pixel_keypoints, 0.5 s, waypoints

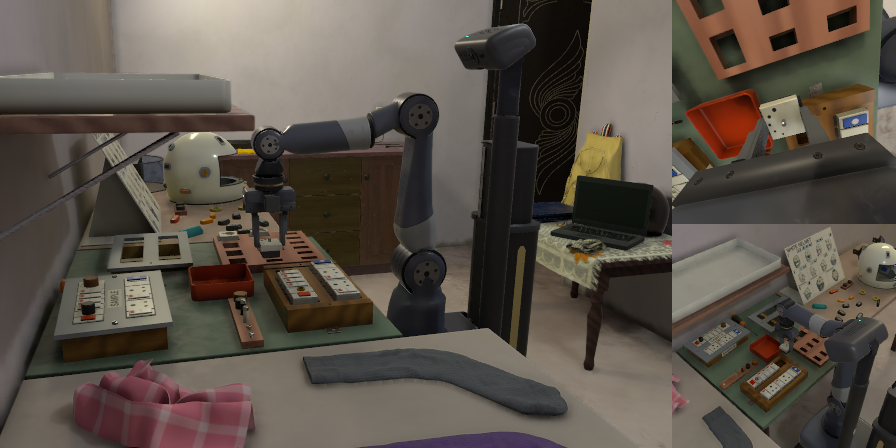R -151 38 1399, -1 97 25, 96 -6 27, 48. Base. Camera 462, 1 -97 -25

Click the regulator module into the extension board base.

R447457459436538460462535459 B500500500
